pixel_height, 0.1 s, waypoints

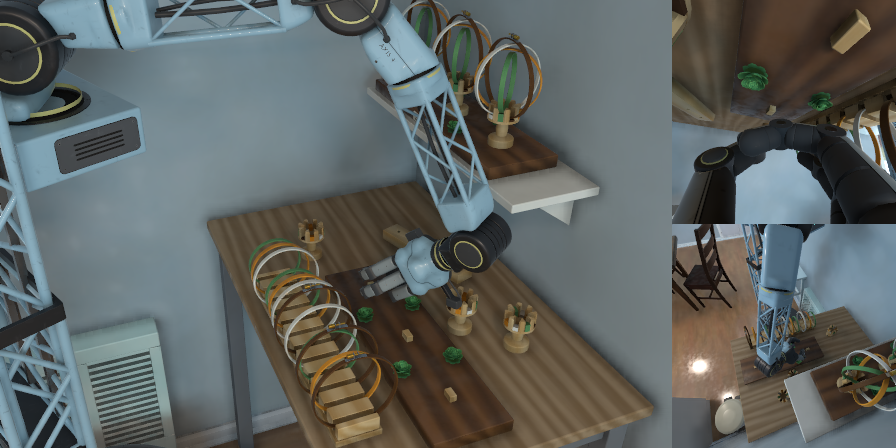R 100 845 1200, -52 66 55, -70 3 -71, 55, tips 0 -23 175, 30 -25 119, 0 55 177, -30 31 178. Base. Camera 949, 0 51 86, 100 0 0

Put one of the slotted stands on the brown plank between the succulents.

R387262140501500500501t500500500i500500500m500500499r500500500 B500500500
